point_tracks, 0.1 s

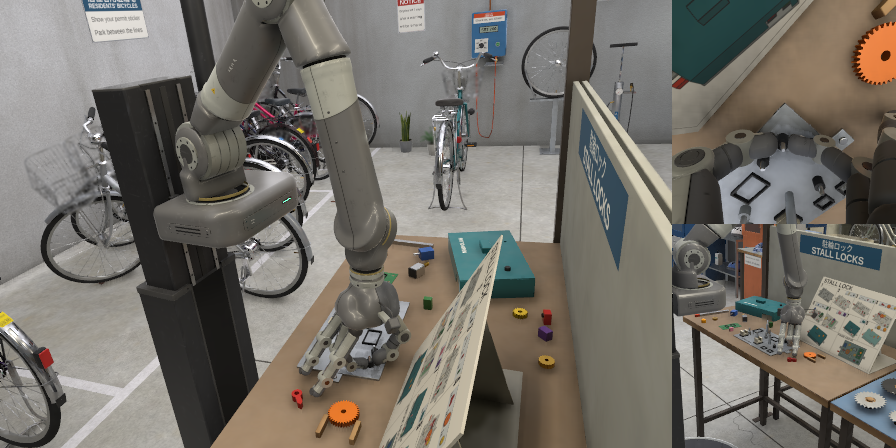R 63 261 905, 5 93 36, -94 17 -30, 9, tips 0 -19 157, 30 113 167, 0 14 160, -30 115 165. Base. Camera 599, -10 -92 -38
0: (366.8, 307.5, 0.861)
1: (375.7, 361.3, 0.909)
2: (361.3, 365.3, 0.900)
3: (0.000, -0.019, 0.157)
4: (0.030, 0.113, 0.167)
5: (0.000, 0.014, 0.160)
6: (-0.030, 0.115, 0.165)
base: (0.000, 0.000, 0.000)

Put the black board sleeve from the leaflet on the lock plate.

0: (366.9, 307.5, 0.861)
1: (376.1, 361.2, 0.909)
2: (361.1, 365.4, 0.900)
3: (0.000, -0.021, 0.157)
4: (0.030, 0.115, 0.166)
5: (0.000, 0.015, 0.160)
6: (-0.030, 0.114, 0.165)
